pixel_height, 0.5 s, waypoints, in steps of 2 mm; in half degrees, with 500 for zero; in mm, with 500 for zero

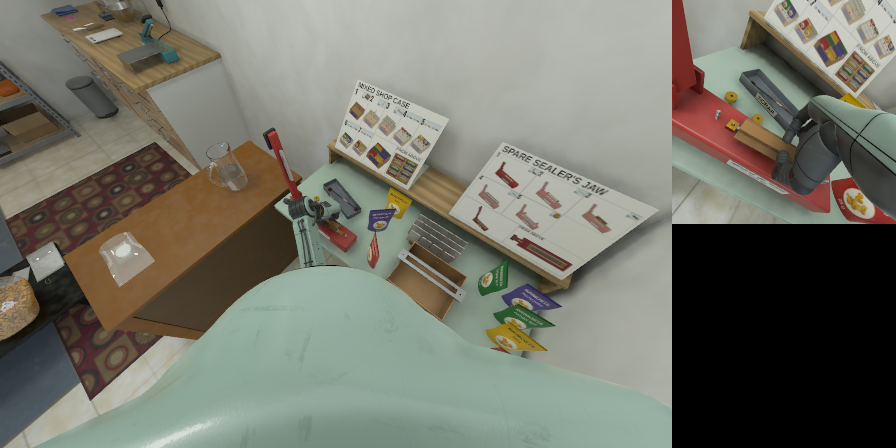R -42 814 510, -1 100 0, 66 0 75, 5, tips 23 39 128, 24 72 130, 8 54 75, -14 52 67. Camera 1644, 0 86 51, 100 0 0

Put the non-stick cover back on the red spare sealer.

R325219412502499503495t501509496i502491495m500499501r500500500
